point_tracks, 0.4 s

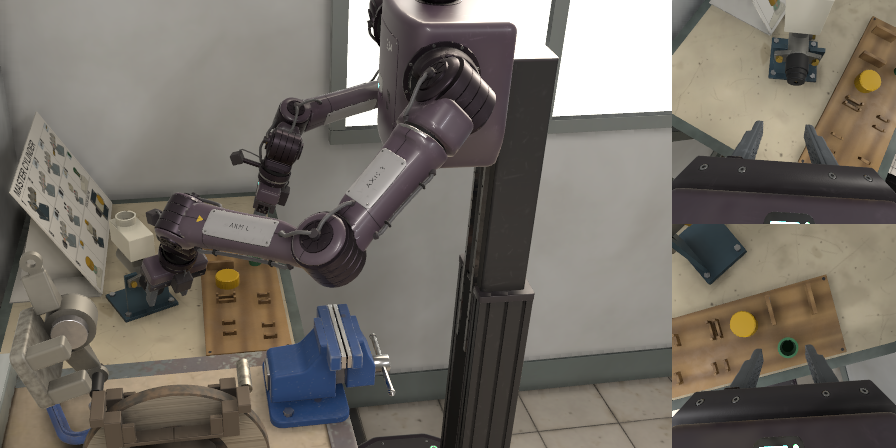R -180 4 1943, -34 81 47, 2 -50 87, 57. L -323 133 1670, -28 57 77, 82 -26 50, 56. Base. Camera 1880, 2 -87 -49
0: (270.6, 179.9, 1.886)
1: (252.5, 233.8, 1.909)
2: (255.9, 216.4, 1.976)
10: (175.3, 258.8, 1.577)
11: (184.3, 286.7, 1.689)
12: (147.8, 298.7, 1.651)
base: (0.000, 0.000, 0.000)

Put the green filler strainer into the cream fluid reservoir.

0: (276.2, 185.8, 1.907)
1: (259.7, 239.9, 1.927)
2: (260.0, 222.5, 1.994)
10: (174.9, 259.2, 1.577)
11: (184.0, 287.1, 1.688)
12: (147.5, 299.2, 1.650)
